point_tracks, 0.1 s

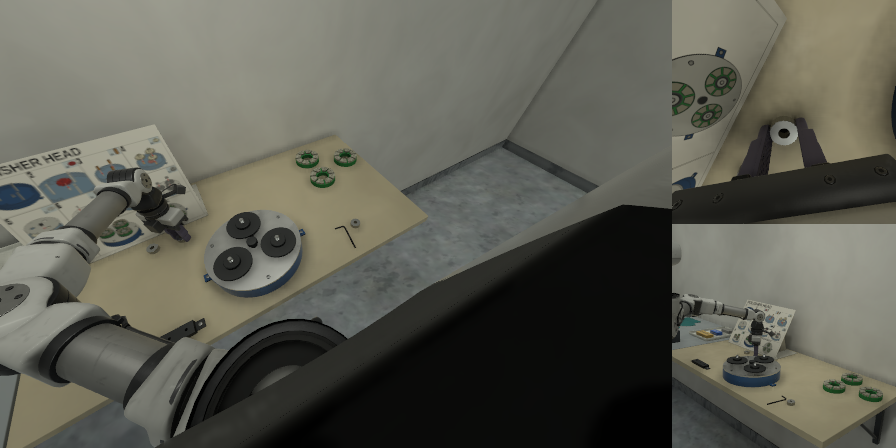R -494 39 715, 0 62 78, 98 17 -13, 30. Base. Camera 602, 0 -61 -79
0: (156.5, 210.2, 0.621)
1: (173.1, 233.9, 0.718)
2: (187.0, 236.6, 0.711)
base: (0.000, 0.000, 0.000)

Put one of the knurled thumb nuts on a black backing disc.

0: (153.6, 206.1, 0.607)
1: (175.1, 231.7, 0.702)
2: (180.9, 232.6, 0.700)
